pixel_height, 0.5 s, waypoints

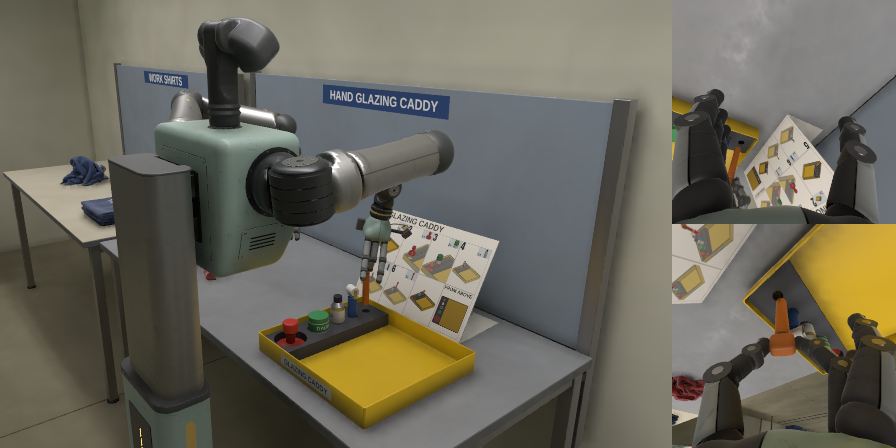R 94 588 1481, -20 98 0, 8 1 -100, 23, tips 0 -23 144, 23 77 145, 0 18 146, -23 84 143. L -107 535 1687, 13 99 11, 35 -15 92, 126, tips 0 76 145, 23 -74 147, 0 -74 147, -23 -74 147. Base. Camera 772, 0 30 95, 100 -1 0

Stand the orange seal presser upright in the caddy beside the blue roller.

R360264183500503502485t500526489i500500500m500463478r500505497 L299224238 B500500500
